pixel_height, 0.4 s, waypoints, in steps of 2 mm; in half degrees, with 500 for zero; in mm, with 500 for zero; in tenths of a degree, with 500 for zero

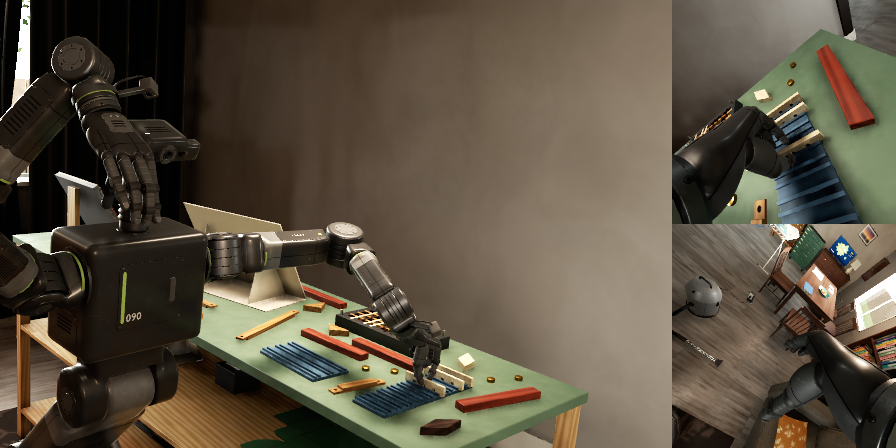R -285 210 1088, 0 100 0, 73 0 -68, 96, tips 15 -12 123, 21 106 124, 4 106 125, -13 107 122, -28 104 102. L 259 677 1687, 6 100 5, -71 8 -70, 8, tips 15 -31 124, 16 -63 125, 6 -44 75, -9 -40 66, -22 -39 59. Base. Camera 1572, 1 19 98, 100 -7 0

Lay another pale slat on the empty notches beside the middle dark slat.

R128207681t500500500 L424376448500500500492t500493500i501506501m500500500r500500500l500500499 B500500500
